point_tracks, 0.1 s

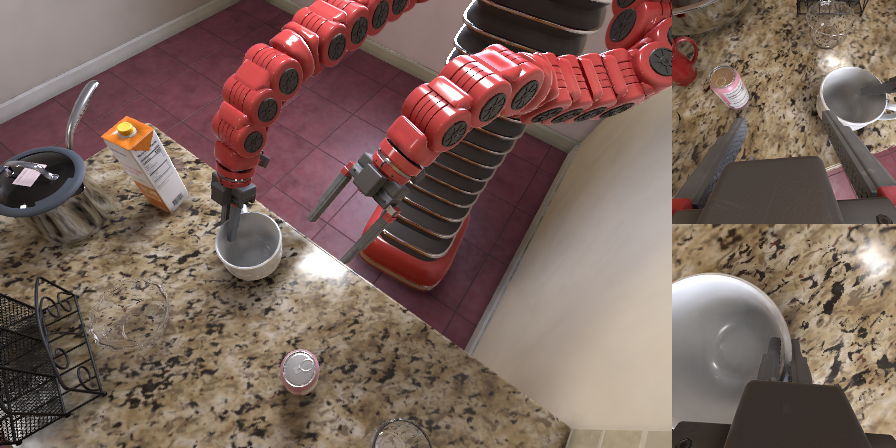R -228 20 714, -27 77 58, -81 -51 30, 7. L -7 18 543, -61 69 39, -61 -72 34, 80. Camera 1623, 6 -51 -86
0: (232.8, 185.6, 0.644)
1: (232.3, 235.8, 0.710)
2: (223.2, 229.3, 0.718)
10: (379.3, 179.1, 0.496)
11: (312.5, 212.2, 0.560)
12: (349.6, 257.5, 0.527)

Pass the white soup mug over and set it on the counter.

0: (233.8, 185.3, 0.644)
1: (238.9, 239.9, 0.705)
2: (218.2, 225.0, 0.723)
10: (379.1, 179.3, 0.496)
11: (312.3, 212.4, 0.560)
12: (349.5, 257.7, 0.526)
